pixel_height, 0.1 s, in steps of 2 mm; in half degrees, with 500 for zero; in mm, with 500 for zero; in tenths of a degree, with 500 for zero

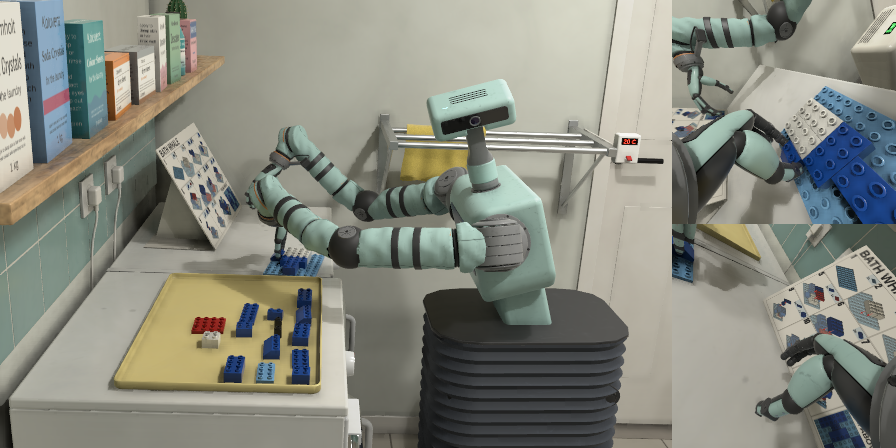R -183 601 2107, 1 100 0, -85 1 -53, 64, tips 13 1 104, 18 78 105, 3 78 105. L -119 647 1827, 0 100 0, -13 0 -99, 16, tips 12 -19 104, 13 -58 105, 6 -38 52. Base. Camera 1527, 1 30 95, 100 -4 0

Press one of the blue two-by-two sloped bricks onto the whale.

R264202463500500500501t499500500i500500500m500500500 L279253437500500500485t502480494i503519494m500500500 B500500500
